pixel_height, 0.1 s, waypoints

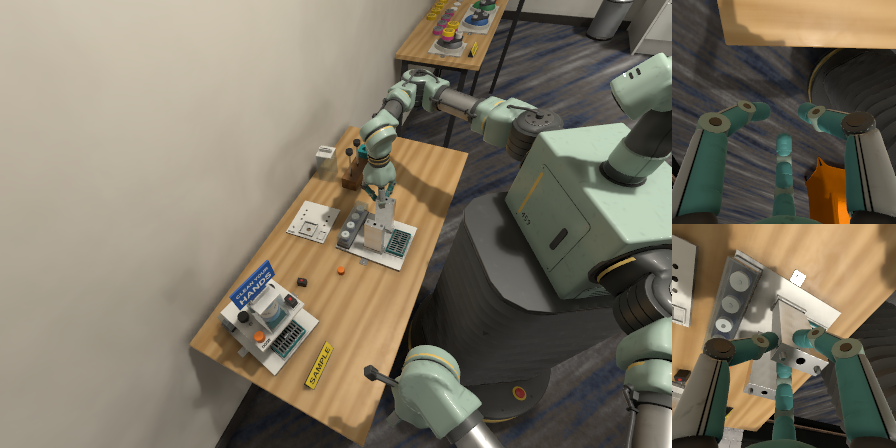R 84 733 654, 6 100 -3, 89 -7 -45, 20, tips 0 -15 145, 16 10 146, -18 11 146. L 100 744 97, 0 100 0, -9 0 100, 34, tips 0 25 147, 22 -12 147, -22 -13 147. Base. Camera 884, -6 79 61, 100 7 0

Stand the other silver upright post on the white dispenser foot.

R379198149500500500486t500509495i474491485m524492487 L410404141500500500501i500500500m500500500 B500500500
